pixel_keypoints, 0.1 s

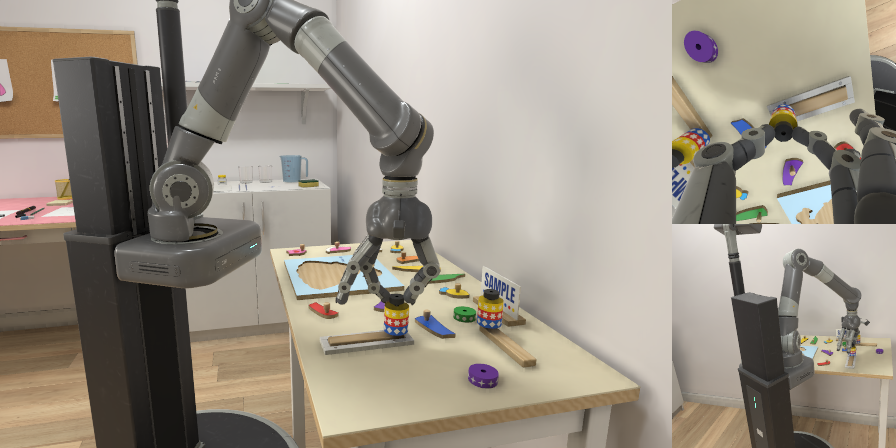R 109 121 806, 0 97 23, -98 -4 18, 22, tips 0 -24 175, 30 94 176, 0 21 178, -30 100 174. Base. Camera 396, -1 -97 -23

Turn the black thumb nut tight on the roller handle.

R561502500566601495553596505t500503499i500500500m500495498r500500500 B500500500
